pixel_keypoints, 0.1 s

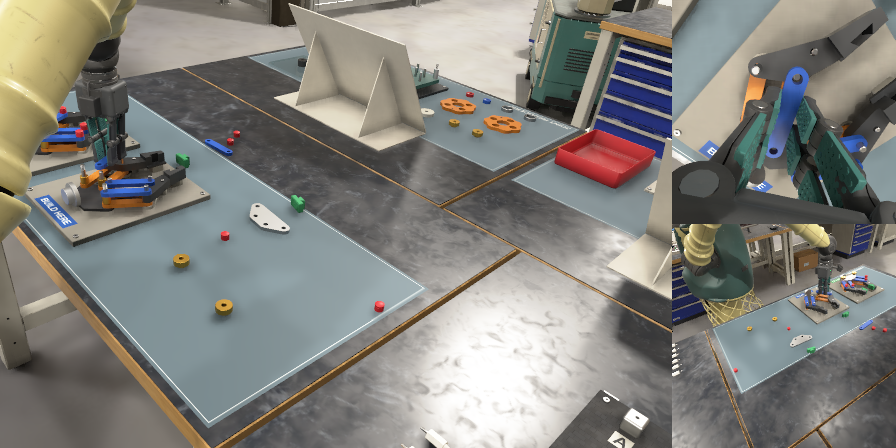R -456 -146 1195, -9 84 54, 96 22 -19, 17. Base. Camera 648, 9 -84 -54

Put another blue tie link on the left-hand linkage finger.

R268311503270393501280397504 B500500500
